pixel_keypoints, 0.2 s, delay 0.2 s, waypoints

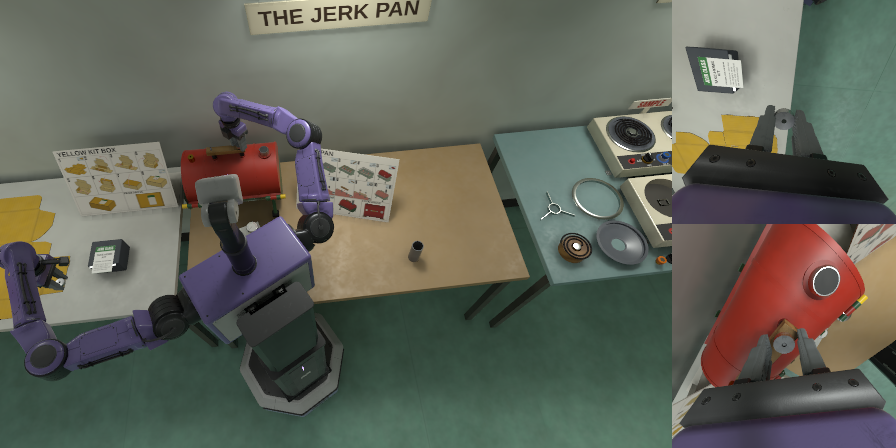R -380 -311 1593, 0 49 87, 82 49 -28, 38. L -908 192 1339, 0 48 87, 1 87 -48, 27. Base. Camera 1591, 0 -48 -88

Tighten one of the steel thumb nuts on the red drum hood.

R396348500395383492409377508 L201564500224589505226581495
